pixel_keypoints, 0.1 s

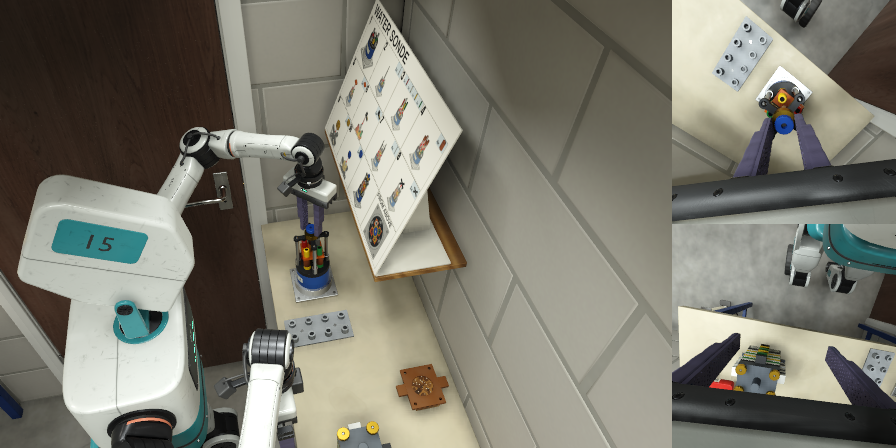R -103 376 1016, -1 69 72, -25 -70 67, 128. L -65 9 1402, -1 69 72, -85 -38 36, 33. Base. Camera 1254, 1 -70 -72

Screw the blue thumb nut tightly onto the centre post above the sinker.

R441747500 L473454500464503494485504506
